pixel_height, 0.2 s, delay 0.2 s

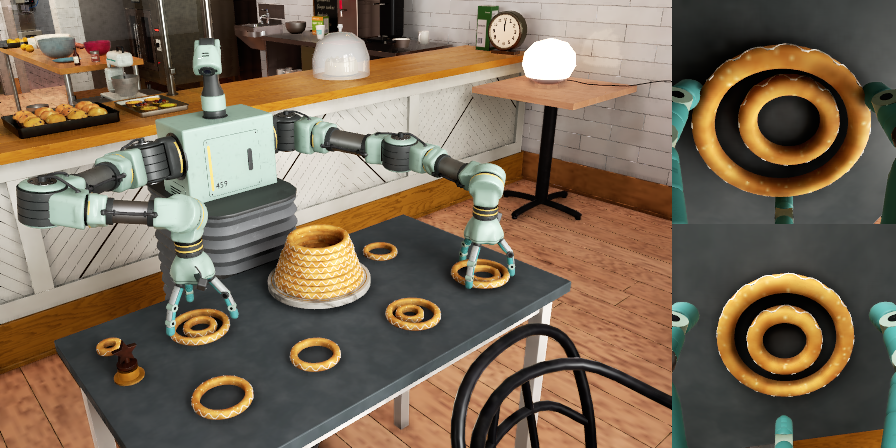R -329 716 1181, 0 100 0, -100 0 7, 142, tips 0 -80 146, 70 40 146, -69 40 147. L 346 739 1387, 0 100 0, 100 0 -7, 135, tips 0 74 148, 67 -38 147, -65 -38 147. Base. Camera 759, -1 40 92, 100 3 0

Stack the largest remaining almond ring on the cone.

R197312043t500500500i500499500m500500500 L465252072500500500485t500483503i476513505m524514504 B500500500
